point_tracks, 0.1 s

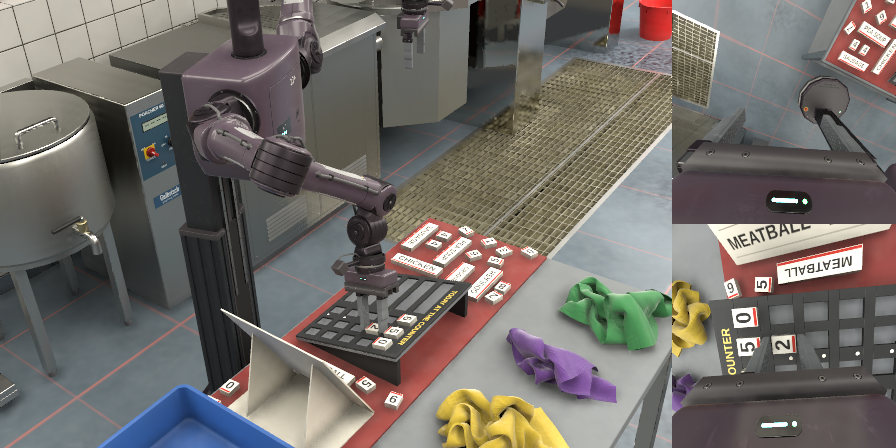R 81 214 1653, 8 98 18, -75 -6 66, 38. L 213 -454 2102, 6 85 53, -35 51 -79, 110. Base. Camera 1145, -6 -85 -53
0: (369.1, 269.0, 1.632)
1: (383.6, 325.7, 1.634)
2: (362.4, 321.7, 1.672)
10: (413.7, 11.3, 2.039)
11: (407.2, 63.7, 2.051)
12: (420.0, 47.2, 2.153)
base: (0.000, 0.000, 0.000)

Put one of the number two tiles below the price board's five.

0: (369.2, 268.7, 1.631)
1: (385.6, 325.9, 1.630)
2: (360.7, 321.1, 1.675)
10: (413.6, 11.3, 2.038)
11: (407.2, 63.7, 2.051)
12: (420.0, 47.2, 2.153)
